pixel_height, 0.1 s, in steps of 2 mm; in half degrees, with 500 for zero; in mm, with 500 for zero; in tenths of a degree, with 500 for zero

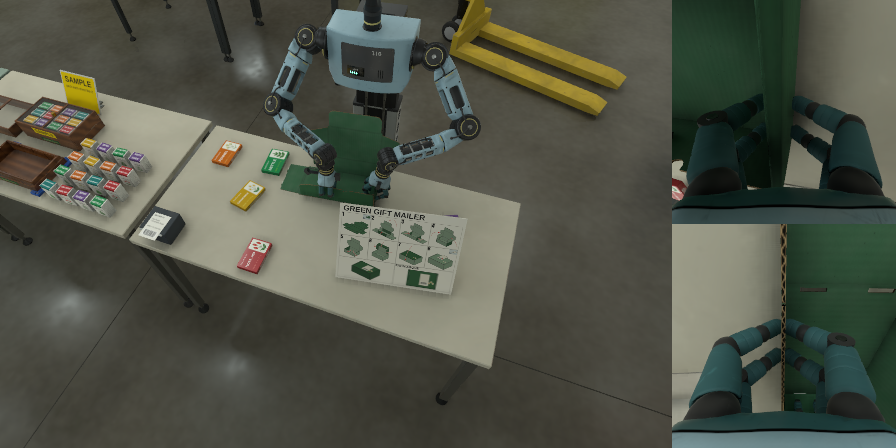R -88 1340 1061, 1 100 0, 23 0 97, 0, tips 19 -7 127, 19 6 127, -19 5 126, -19 -8 127. L 100 1357 1060, -18 98 5, 95 19 -25, 20, tips 18 14 126, 19 -23 130, -19 -23 130, -19 13 126. Base. Camera 2190, -4 83 56, 100 4 0

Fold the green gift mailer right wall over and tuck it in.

R328192421501500500500t500513494i500477485m500479486r500526484 L374193417501501504485t500494498i500531485m500531485r500481491 B500500500
